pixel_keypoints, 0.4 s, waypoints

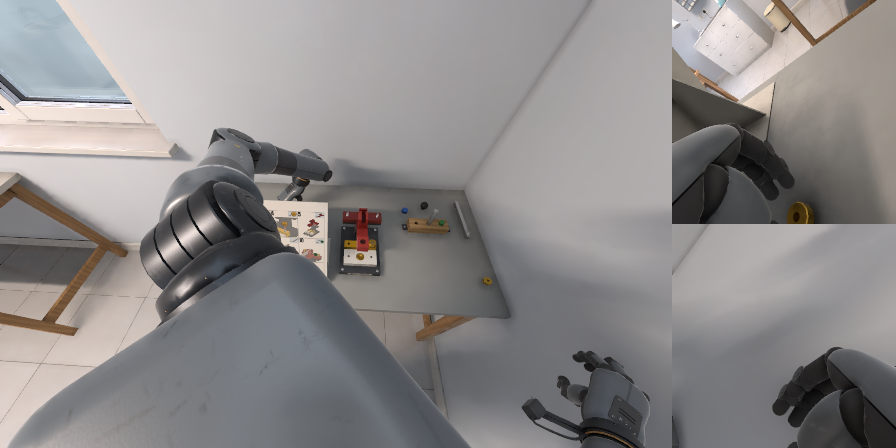R 473 294 442, 37 25 89, 67 -74 -7, 36, tips 17 20 123, 26 73 125, 6 73 124, -13 40 66. L -175 -52 905, 10 70 71, 89 -39 25, 43, tips 16 -17 123, 26 -76 124, 6 -77 124, -15 -77 121. Base. Head 50 55. Camera 1536, 0 -57 -82

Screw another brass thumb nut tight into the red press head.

R783760500t500500500i500500500m500500500r500500500 L448443500465474502448485499t500507501i501491502m500495501r501506498 B500500500
